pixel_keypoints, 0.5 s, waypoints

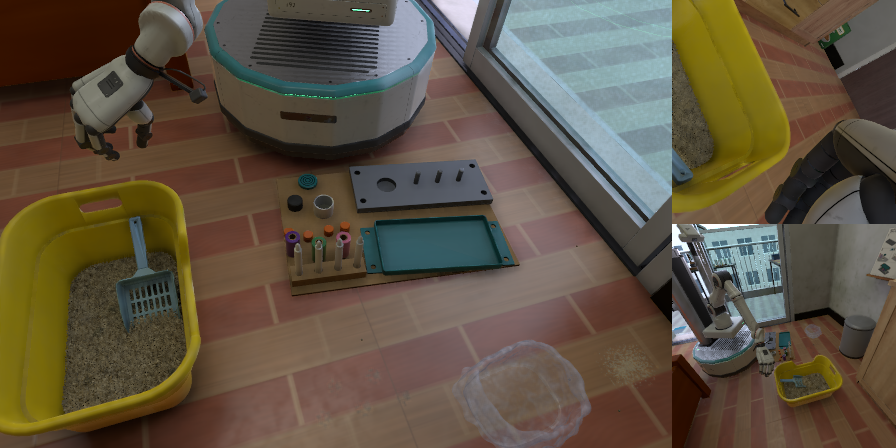R -445 -154 928, -31 42 85, -73 47 -50, 40, tips 27 17 177, 30 77 178, 6 79 178, -15 58 154, -32 63 143. Base. Camera 895, 4 -62 -78

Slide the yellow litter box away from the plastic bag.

R205432358253467378220476397t500501500i500500500r500499499l501500500 B500500500
